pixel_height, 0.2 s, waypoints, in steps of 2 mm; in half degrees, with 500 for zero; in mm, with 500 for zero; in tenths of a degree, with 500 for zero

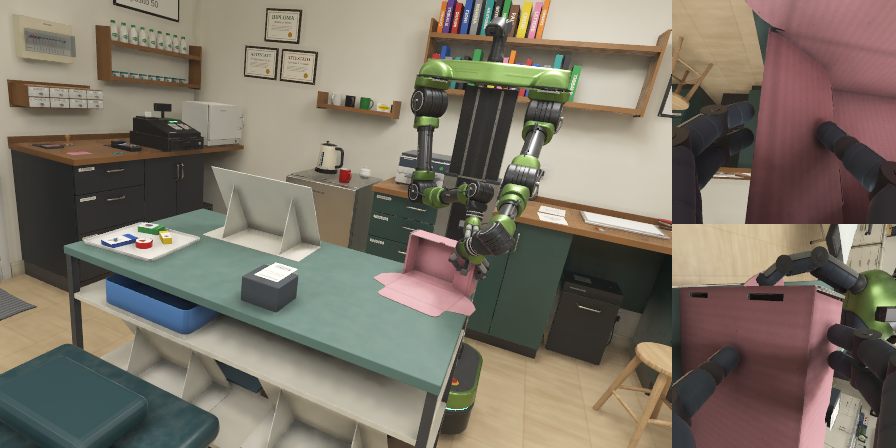R 499 446 1322, -27 54 -80, -17 -84 -51, 69, tips 0 -44 145, 12 41 147, -12 42 147. L 498 492 1267, 32 76 57, -86 -2 51, 49, tips 0 35 146, 12 -31 146, -12 -31 147. Base. Camera 1439, 4 29 96, 99 -12 0

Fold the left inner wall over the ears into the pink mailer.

R467251496502500500499t500502500i500501500m500501500 L472270473503499491495t500500500i500505500m500505500 B500500500
